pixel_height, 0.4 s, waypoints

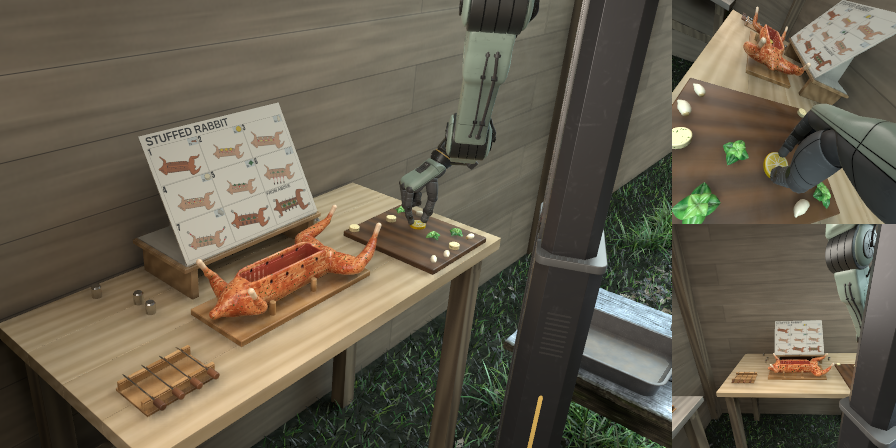R 263 797 1697, 2 100 -7, -95 -1 -32, 10, tips 19 35 149, 21 74 151, 8 53 78, -13 49 70. Base. Camera 839, 2 44 90, 100 -4 0

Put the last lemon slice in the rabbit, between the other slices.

R411211068501499501490t500507498i501493498m500500501r500501501 B500500500
